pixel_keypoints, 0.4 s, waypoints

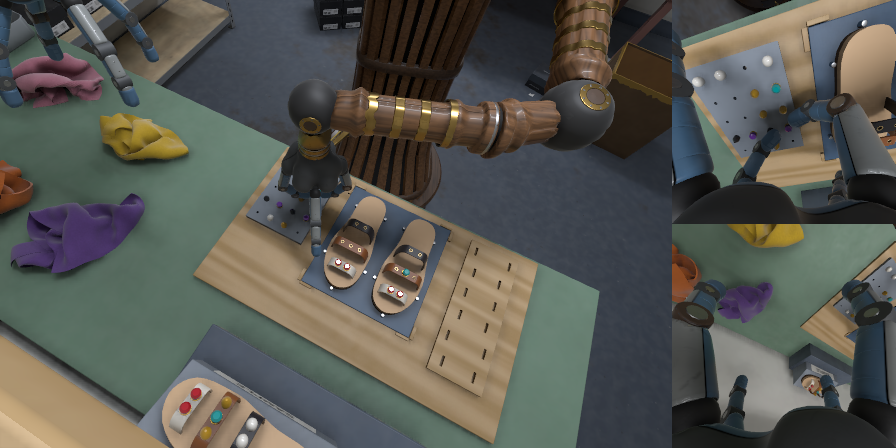R -402 -248 520, -8 65 75, 81 49 -33, 195, tips 0 -110 179, 109 0 179, 0 109 179, -109 0 179. L -50 -67 763, -5 42 91, 100 -2 7, 21, tips 0 21 163, 146 0 158, 0 -20 163, -146 0 157. Camera 743, 6 -42 -91

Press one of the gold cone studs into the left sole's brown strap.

R208142500220242500293306501t500500500m500500500 L478420527485461523471462523t500500500i500500500m500500500
